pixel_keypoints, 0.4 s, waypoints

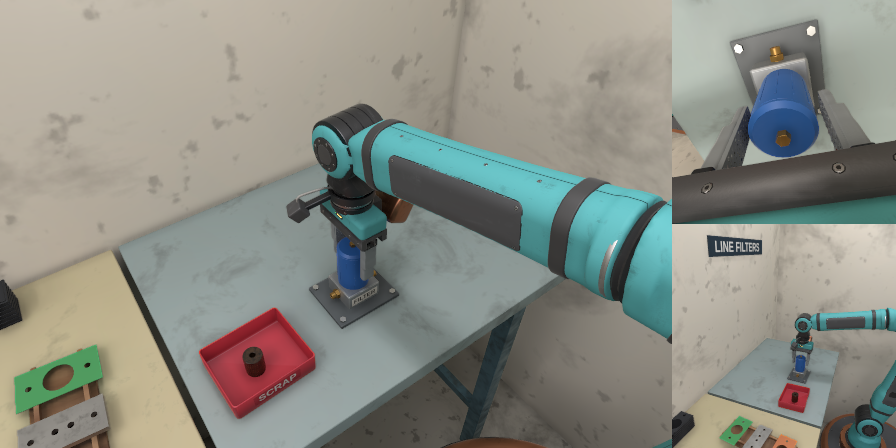R 28 56 807, 4 74 67, -56 -54 63, 64. Camera 674, -3 -74 -67

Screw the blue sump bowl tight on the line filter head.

R515465500527561517506539484
